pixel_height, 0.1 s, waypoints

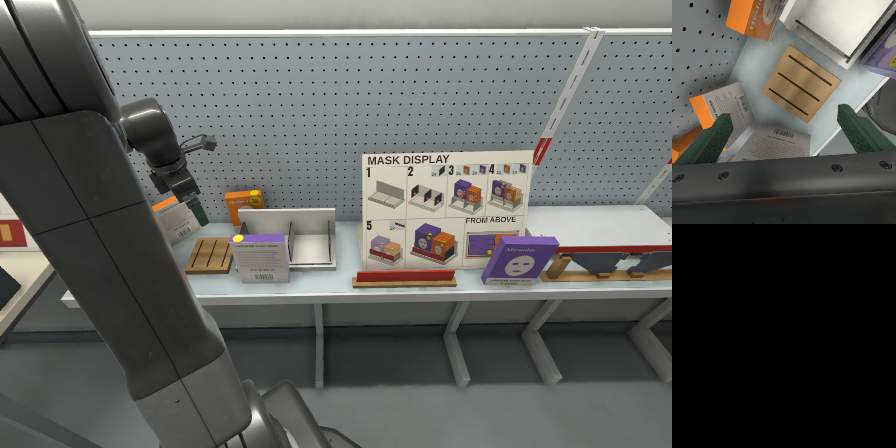R -335 465 577, -2 98 21, 62 18 -76, 110. Base. Head -36 42. Camera 653, 0 67 74, 100 0 0

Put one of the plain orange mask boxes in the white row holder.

R183200189502490498500 B500500500 E502500
